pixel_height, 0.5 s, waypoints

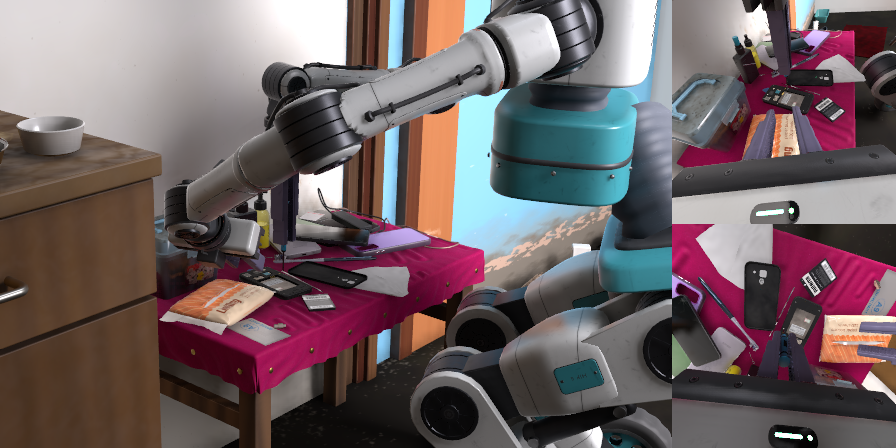R -73 625 1774, 0 100 0, -55 0 -83, 13. L -127 625 1650, 25 57 78, 95 0 -30, 30. Base. Camera 706, 1 32 95, 100 -2 0

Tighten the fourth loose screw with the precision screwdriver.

R284238074500499500487 L245260080
